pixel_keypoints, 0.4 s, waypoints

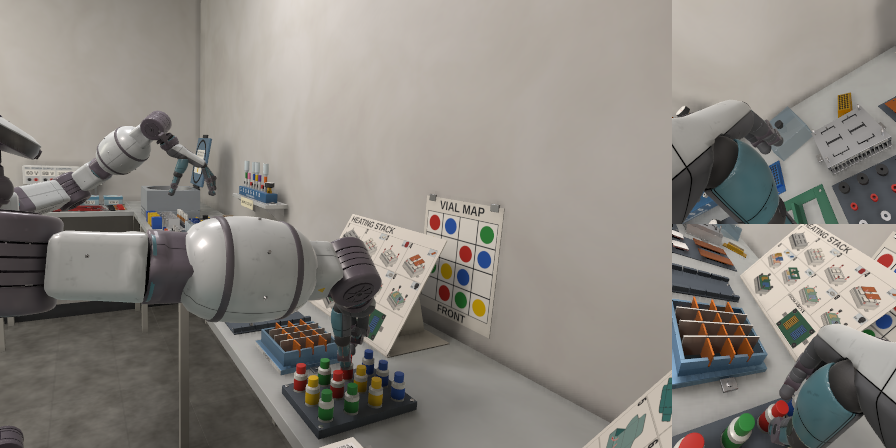R 25 253 871, -5 96 29, 30 -26 92, 12, tips 21 35 153, 23 82 155, 9 54 93. L -513 -118 1593, -5 99 16, -84 4 -55, 119, tips 22 14 152, 30 -130 154, 6 -130 154. Base. Camera 458, 5 -99 -16

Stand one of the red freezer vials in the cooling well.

R515608500510696504514686497t500505500i500495500m500501500 L357399500 B500500500
